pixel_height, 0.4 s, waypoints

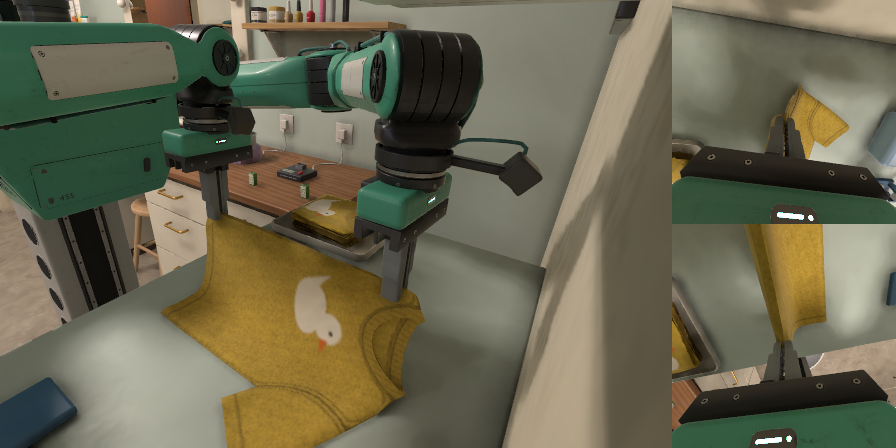R -171 220 483, -1 100 -2, -59 -3 -81, 3. L 71 226 312, -1 100 -2, -60 -3 -80, 4. Base. Camera 360, 2 44 90, 100 -3 0

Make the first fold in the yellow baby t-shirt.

R258232069486500509499 L414299069487500509497 B500500500
